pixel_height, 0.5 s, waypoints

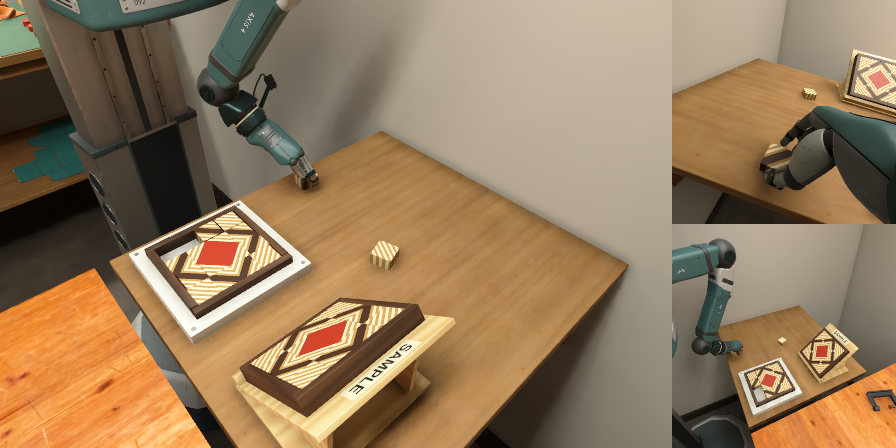R -63 548 771, 38 88 27, 58 0 -82, 27, tips 15 18 125, 15 76 126, 6 44 74. Base. Camera 575, 0 67 75, 100 0 0

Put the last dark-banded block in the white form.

R304173024500500500492t500506500i500494500m500500500 B500500500
